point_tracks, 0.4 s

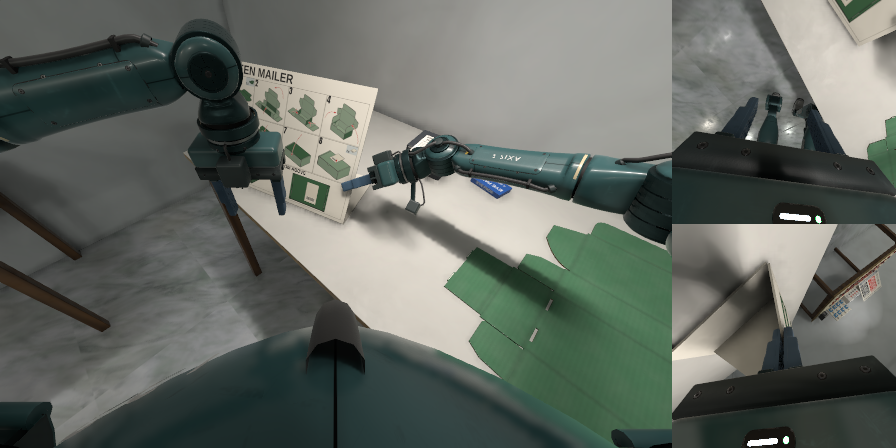R 29 -89 590, -85 20 48, -42 27 -87, 3. L -129 -29 417, 0 66 75, 100 -1 1, 70. Base. Head 0 49. Camera 474, 0 -66 -75
0: (397.6, 169.0, 0.532)
1: (349.1, 184.0, 0.600)
2: (345.4, 185.3, 0.580)
10: (234.2, 139.0, 0.326)
11: (283.4, 205.3, 0.417)
12: (228.5, 205.6, 0.416)
base: (0.000, 0.000, 0.000)
head: (-0.002, 0.851)

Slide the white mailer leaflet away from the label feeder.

0: (376.6, 157.7, 0.558)
1: (332.2, 172.9, 0.625)
2: (328.5, 173.8, 0.608)
10: (234.2, 139.2, 0.327)
11: (283.3, 205.4, 0.417)
12: (228.5, 205.7, 0.417)
